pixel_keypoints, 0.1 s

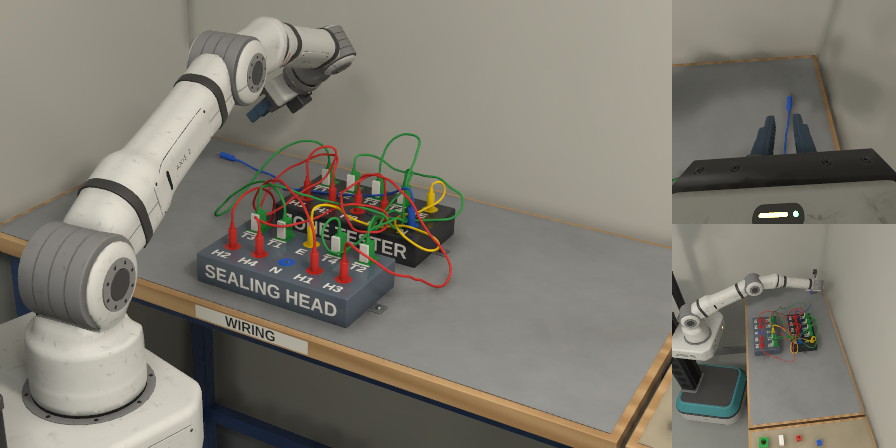R -145 -210 2002, -61 41 68, 53 -42 74, 22. Base. Camera 805, 2 -90 -43

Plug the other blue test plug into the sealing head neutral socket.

R453308510408353511422342510 B500500500
